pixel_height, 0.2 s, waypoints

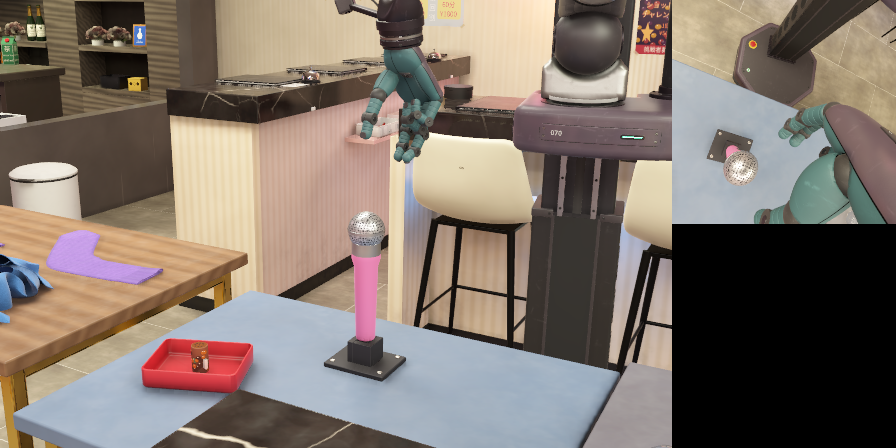R 71 211 1147, -33 88 -34, 63 47 62, 75, tips 14 2 124, 24 92 126, 6 92 126, -10 40 66, -21 39 59. Base. Camera 548, 0 28 96, 100 0 0

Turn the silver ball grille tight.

done
